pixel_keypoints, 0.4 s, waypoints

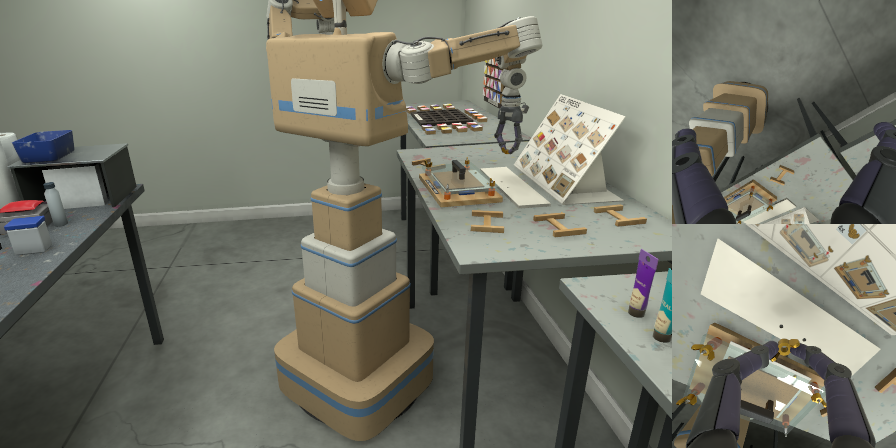R 585 -256 1666, 7 91 40, 52 31 -80, 11, tips 0 -14 146, 0 14 147. L -29 -605 2101, 6 92 40, 54 -36 76, 126, tips 0 101 127, 0 -103 129. Base. Camera 1412, -6 -92 -40

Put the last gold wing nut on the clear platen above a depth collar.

R647337478644390476647392481t500510496i500484494 L491245500t500501499i500500500 B500500500
